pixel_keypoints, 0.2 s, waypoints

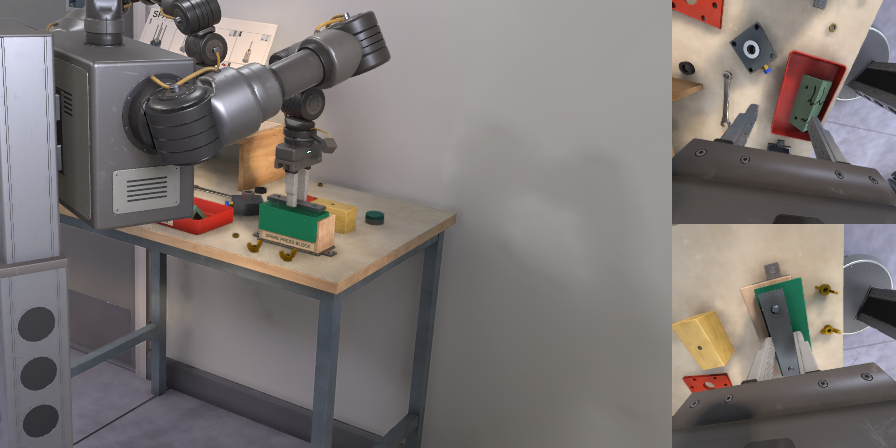R -83 -53 1875, -6 95 31, -51 24 -83, 27. L -295 -186 2003, -6 95 32, -51 24 -83, 70. Base. Camera 649, 7 -95 -32

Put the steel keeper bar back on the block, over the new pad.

R463381501462463495457466507 L369296500356380500381370500 B500500500
